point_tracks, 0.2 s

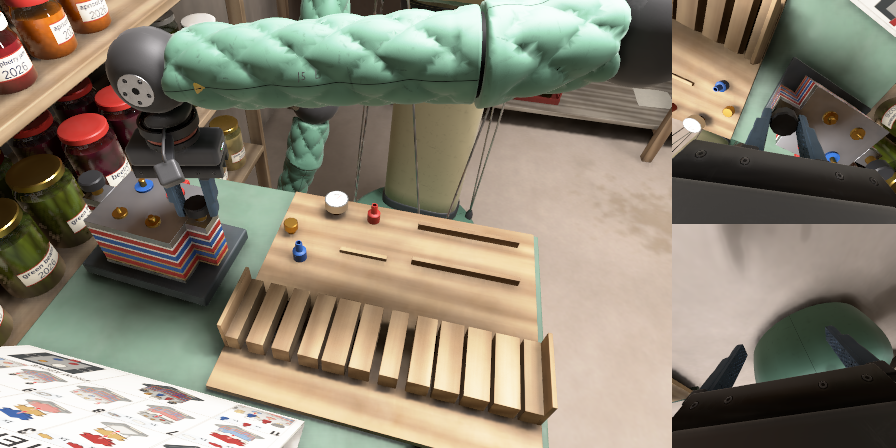R -100 126 1564, 46 43 78, -10 -84 53, 110. L -198 -25 634, 1 67 74, -100 0 1, 35. Base. Camera 1441, -1 -67 -74
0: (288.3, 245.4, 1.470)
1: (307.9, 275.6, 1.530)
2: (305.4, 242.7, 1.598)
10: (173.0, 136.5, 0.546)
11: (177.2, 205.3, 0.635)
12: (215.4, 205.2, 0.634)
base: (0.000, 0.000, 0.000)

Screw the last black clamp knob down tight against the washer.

0: (288.3, 245.4, 1.470)
1: (307.8, 275.5, 1.530)
2: (305.4, 242.7, 1.598)
10: (172.9, 136.3, 0.545)
11: (172.0, 204.8, 0.635)
12: (220.5, 205.3, 0.633)
